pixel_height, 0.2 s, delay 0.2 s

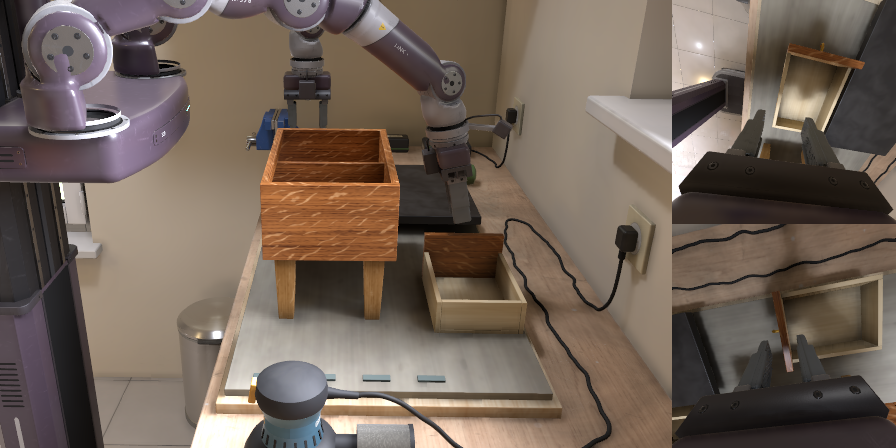R 214 427 1073, 21 98 -1, -1 -1 -100, 36. L -55 380 1391, 1 100 0, 100 -1 2, 52. Base. Camera 589, 0 39 92, 100 -1 0

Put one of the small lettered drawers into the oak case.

R460231120 B500500500
